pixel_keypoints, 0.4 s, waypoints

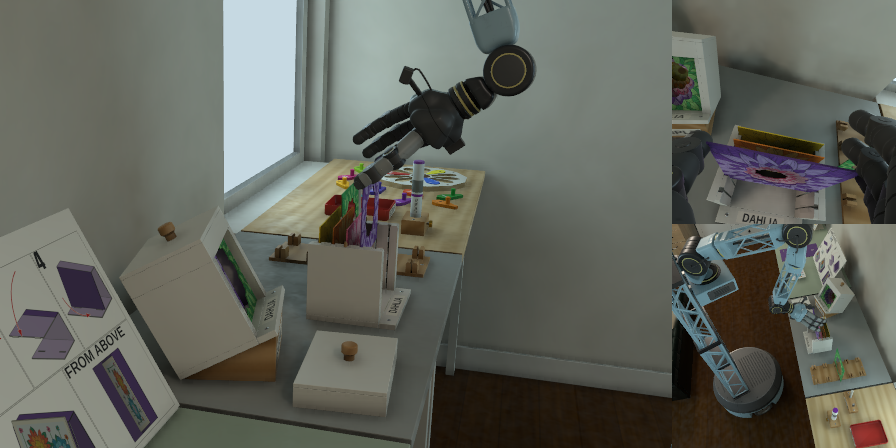R 59 -108 1344, -80 50 33, 13 -40 91, 130, tips 0 -84 176, 30 72 180, 0 70 180, -30 87 176. Camera 533, 4 -96 -27

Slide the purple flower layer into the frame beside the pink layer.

R588410515527486520535443509t500513503i500500500m500500500r500480505
